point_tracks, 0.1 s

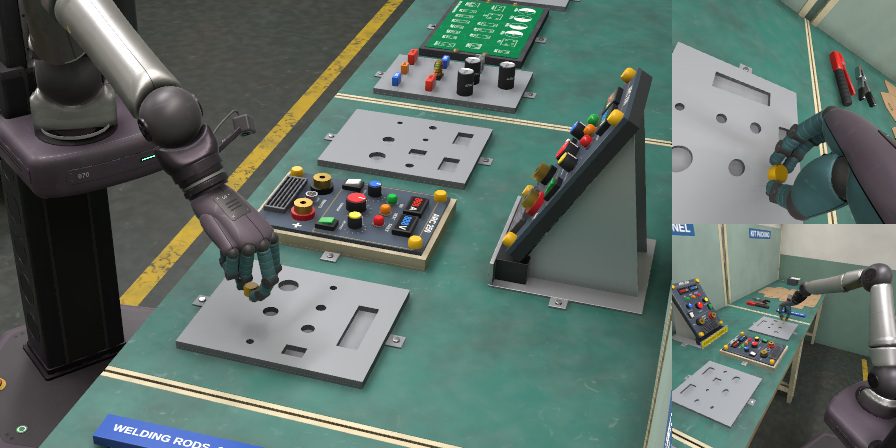R -108 78 1433, 0 86 51, 76 33 -55, 13, tips 15 32 124, 24 60 125, 6 60 125, -10 41 58, -21 40 53. Base. Camera 870, 0 -86 -51
0: (246.9, 202.4, 1.372)
1: (241.2, 279.5, 1.443)
2: (259.9, 288.7, 1.424)
3: (0.015, 0.032, 0.124)
4: (0.024, 0.060, 0.125)
5: (0.006, 0.060, 0.125)
6: (-0.010, 0.041, 0.058)
7: (-0.021, 0.040, 0.053)
base: (0.000, 0.000, 0.000)

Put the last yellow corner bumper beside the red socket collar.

0: (250.8, 174.6, 1.429)
1: (247.9, 251.4, 1.496)
2: (259.2, 256.6, 1.485)
3: (0.016, 0.040, 0.122)
4: (0.023, 0.056, 0.124)
5: (0.006, 0.057, 0.124)
6: (-0.010, 0.041, 0.057)
7: (-0.021, 0.041, 0.052)
